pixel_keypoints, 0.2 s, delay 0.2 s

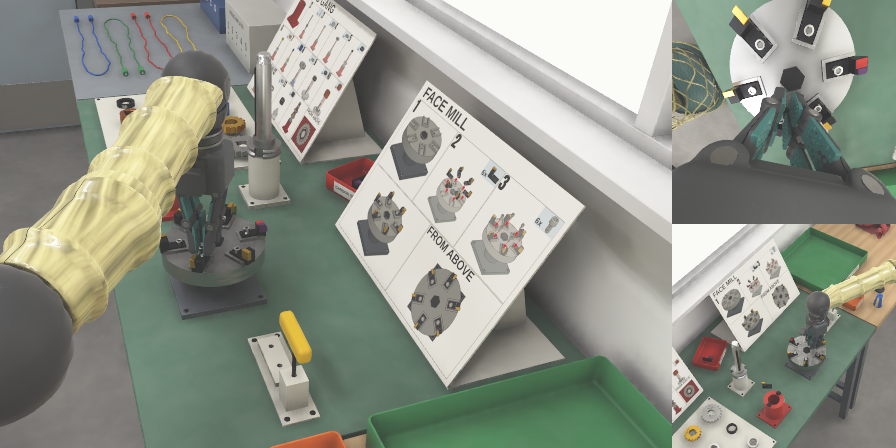R -189 17 1034, -5 84 54, 99 13 -11, 8. Camera 700, 5 -84 -54

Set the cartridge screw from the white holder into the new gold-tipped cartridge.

R365404499363513498375516499
